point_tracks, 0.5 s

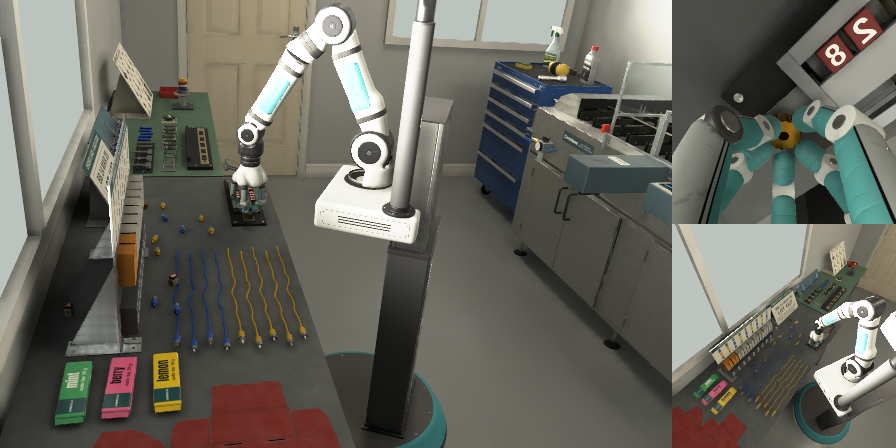R -272 -48 2009, -8 90 43, 99 4 11, 18, tips 0 -17 146, 22 -7 150, 9 15 146, -10 14 147, -16 -6 147. Base. Camera 883, 8 -90 -42
0: (249.2, 172.0, 1.957)
1: (242.2, 207.5, 2.006)
2: (254.4, 208.0, 2.011)
3: (0.000, -0.017, 0.146)
4: (0.022, -0.007, 0.150)
5: (0.009, 0.015, 0.146)
6: (-0.010, 0.014, 0.147)
7: (-0.016, -0.006, 0.147)
base: (0.000, 0.000, 0.000)

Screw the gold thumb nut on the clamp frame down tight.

0: (249.1, 171.6, 1.957)
1: (244.6, 209.3, 1.993)
2: (251.9, 205.3, 2.023)
3: (0.000, -0.017, 0.147)
4: (0.016, -0.006, 0.147)
5: (0.010, 0.014, 0.146)
7: (-0.016, -0.006, 0.146)
